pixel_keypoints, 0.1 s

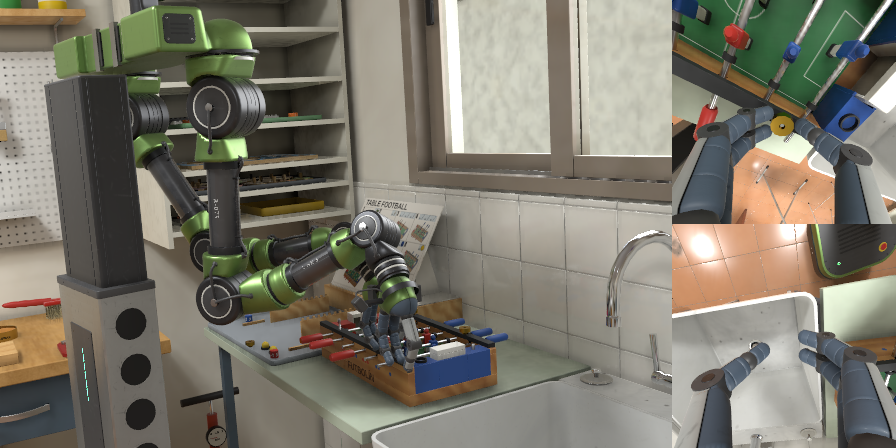R 118 244 1355, 7 99 14, -40 -9 91, 31, tips 0 -24 145, 12 24 146, -12 24 146. L 107 253 1603, 9 99 11, 78 0 -63, 24, tips 0 21 145, 12 -20 147, -12 -20 147. Base. Camera 589, -7 -99 -13

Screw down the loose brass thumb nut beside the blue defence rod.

R561604501573707499557695502t500500500i500500500m500499500 L545594501556677502543675499t500499500i500500500m500500500 B500500500
